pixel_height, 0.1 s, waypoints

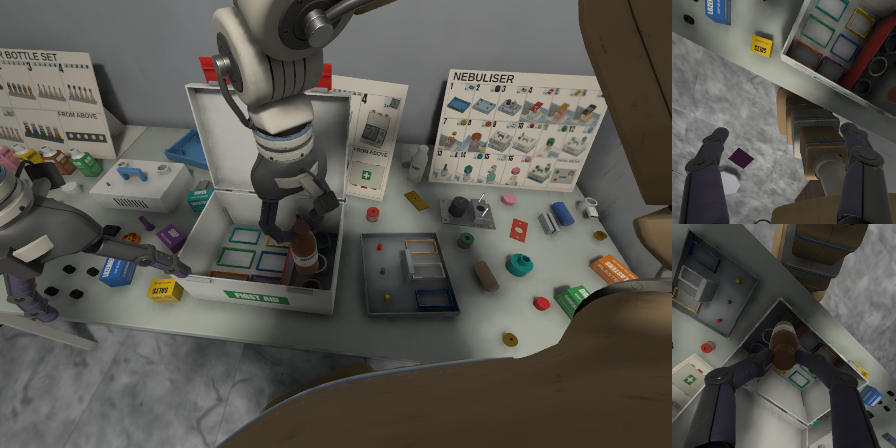R -52 321 235, 0 100 -1, -84 0 -54, 19, tips 0 -18 145, 0 18 145. L -270 307 132, 0 100 0, 92 0 38, 126, tips 0 75 146, 0 -74 147. Base. Camera 567, 0 79 61, 100 0 0

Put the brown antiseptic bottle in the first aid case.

R303244202500501501485t500523489i500466482 L115289261 B500500500
